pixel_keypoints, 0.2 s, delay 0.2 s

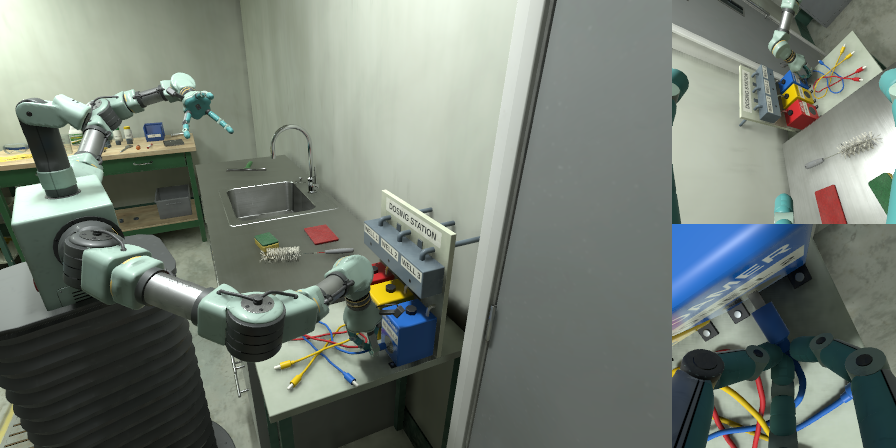R 85 313 945, 20 86 48, -61 49 -62, 2, tips 0 -10 144, 13 6 145, -2 0 146. L -399 -325 1171, 58 64 -51, -80 58 -18, 142, tips 0 82 147, 71 -41 147, -71 -41 147. Base. Camera 1580, -2 -91 -42

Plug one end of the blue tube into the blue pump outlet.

R524629500541666516527695488t500530476i460478460m539478452 L359319500 B500500500
